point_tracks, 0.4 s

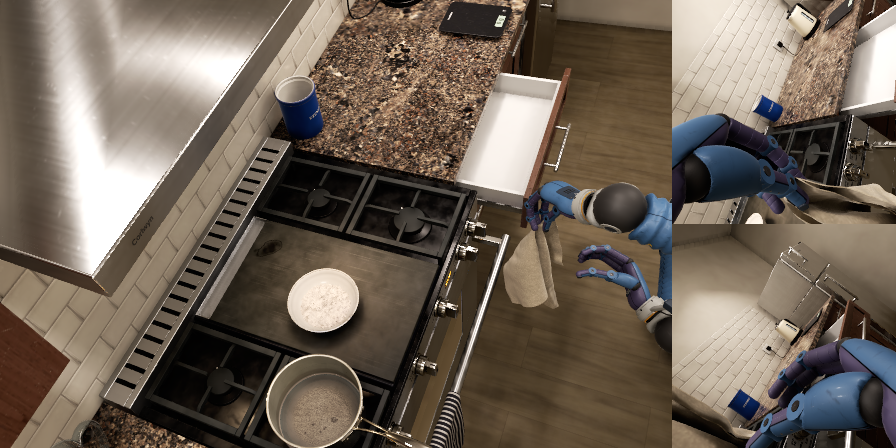R 563 93 1422, -95 -27 15, 31 -79 52, 40, tips 15 14 145, 23 69 142, 6 69 142, -11 70 138. L 438 0 1313, -9 52 85, 46 78 -42, 0, tips 14 -37 144, 22 -51 143, 6 -52 143, -10 -44 138. Camera 2310, -17 -59 -79
0: (638.0, 279.2, 1.404)
1: (582.4, 275.2, 1.407)
2: (585.1, 253.3, 1.438)
3: (0.015, 0.014, 0.145)
4: (0.023, 0.069, 0.142)
5: (0.006, 0.069, 0.142)
6: (-0.011, 0.070, 0.138)
10: (568.2, 190.6, 1.211)
11: (547.6, 226.5, 1.309)
12: (541.8, 219.1, 1.317)
13: (0.014, -0.037, 0.144)
14: (0.022, -0.051, 0.143)
15: (0.006, -0.052, 0.143)
16: (-0.010, -0.044, 0.138)

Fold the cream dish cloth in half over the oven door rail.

0: (637.7, 278.5, 1.405)
1: (582.2, 274.9, 1.407)
2: (584.7, 252.9, 1.439)
3: (0.015, 0.013, 0.144)
10: (567.5, 189.7, 1.213)
11: (547.0, 225.8, 1.310)
12: (541.2, 218.4, 1.319)
13: (0.017, -0.064, 0.139)
14: (0.020, -0.035, 0.136)
15: (0.006, -0.041, 0.138)
16: (-0.010, -0.045, 0.138)
